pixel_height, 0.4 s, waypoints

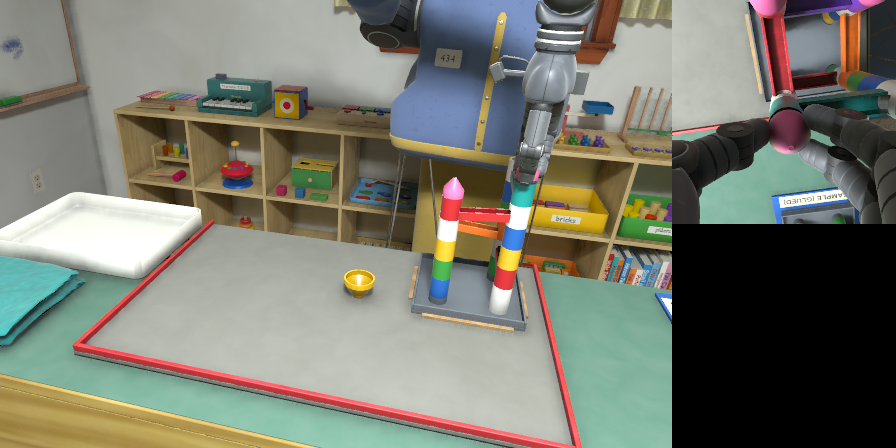R 313 253 727, 0 100 3, 43 -3 90, 22, tips 0 -21 176, 15 24 178, -15 23 178. Base. Camera 548, 1 44 90, 100 -3 0

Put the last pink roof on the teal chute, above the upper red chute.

R526174282500500500485t500523490i500480492m500480493
